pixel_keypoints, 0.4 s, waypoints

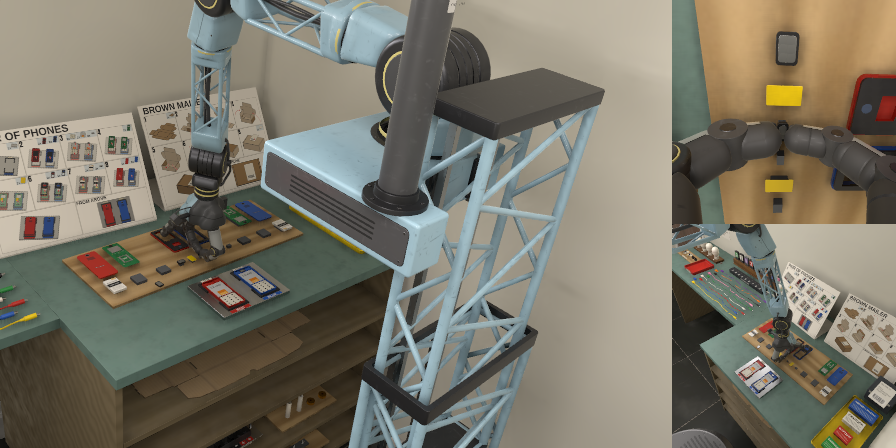R -348 77 1834, -17 84 52, -70 -47 53, 1, tips 0 -14 158, 30 119 162, 0 10 160, -30 118 162. Camera 1022, 13 -86 -49

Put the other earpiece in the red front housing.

R370476492368537494365534492t500500500i500499501m500499499r500500500
